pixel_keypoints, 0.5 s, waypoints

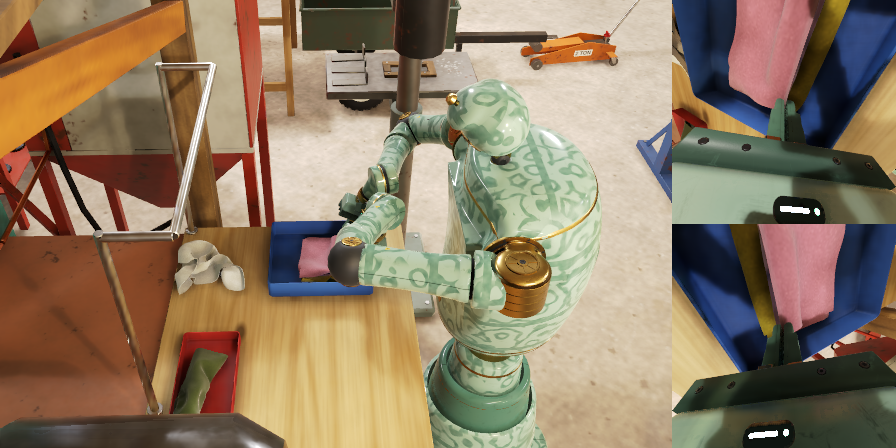R 22 31 1758, -45 67 59, -89 -33 -30, 3. L 21 109 1664, -45 67 59, 89 33 30, 2. Base. Camera 1235, 0 -75 -66

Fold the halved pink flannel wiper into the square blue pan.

R530470501514521503502514500 L531517501515569502503561500 B500500500
